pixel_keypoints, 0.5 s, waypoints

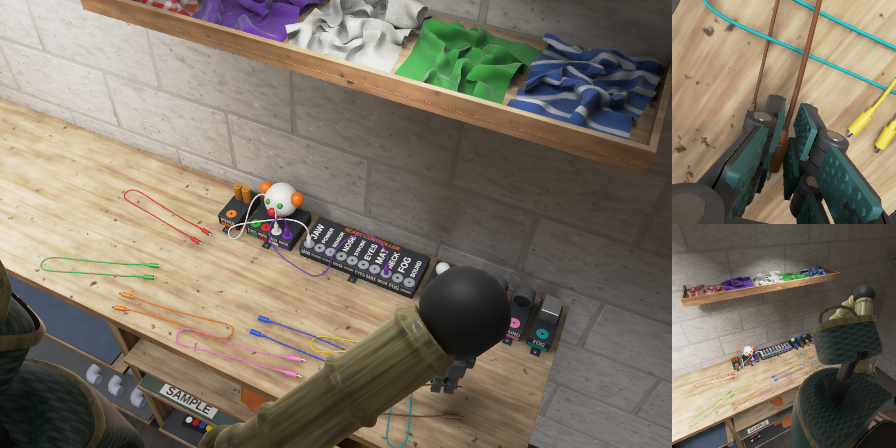R 243 362 1427, -5 69 72, 7 -72 69, 11. Camera 2249, 0 -66 -75

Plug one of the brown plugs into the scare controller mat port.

R631611396606673394609664391
